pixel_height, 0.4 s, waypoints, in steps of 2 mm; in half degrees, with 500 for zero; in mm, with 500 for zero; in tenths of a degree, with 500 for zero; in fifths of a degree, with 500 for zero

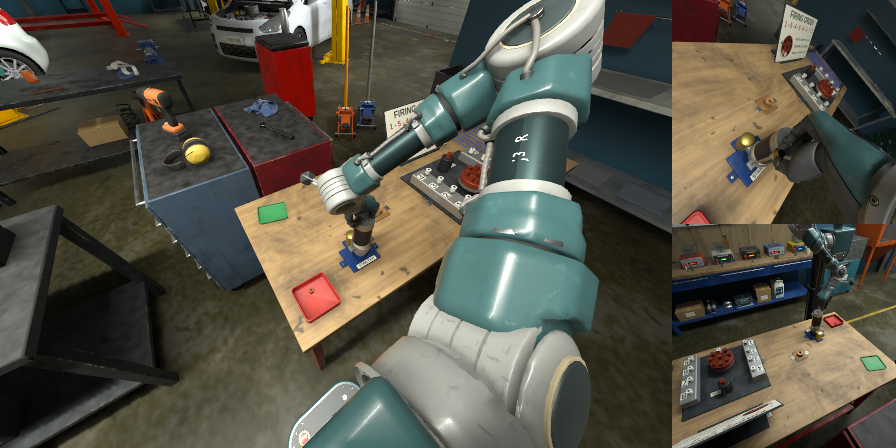R 54 491 418, 0 100 -1, 59 1 80, 1, tips 15 35 124, 16 57 125, 7 45 63, -11 43 56, -22 42 51. Base. Head -38 50. Camera 1549, 0 77 64, 100 0 0

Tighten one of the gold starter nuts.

R354221529500499500509t500492500i499509500m500500502r500499501l500499501 E501500
